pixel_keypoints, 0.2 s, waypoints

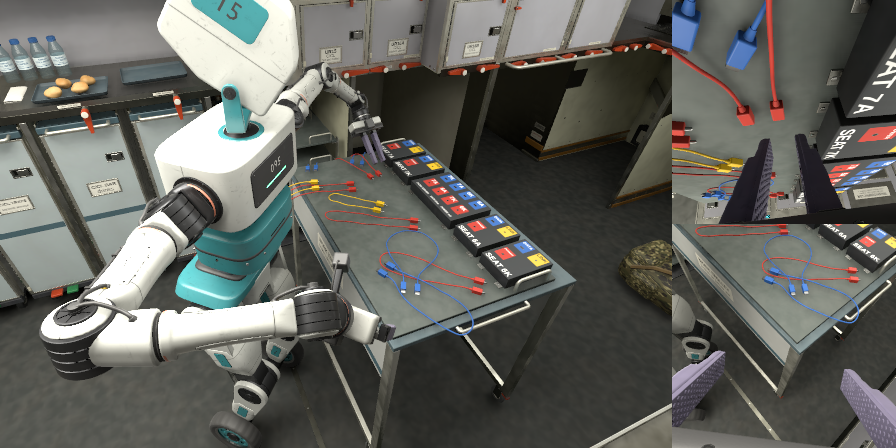R 43 185 807, 27 24 93, 90 29 -33, 128. L 169 -256 1631, 36 93 -4, 87 -32 39, 26. Base. Camera 1728, 1 -77 -64

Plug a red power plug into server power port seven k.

R505636500 L530366504546406503536410504 B500500500
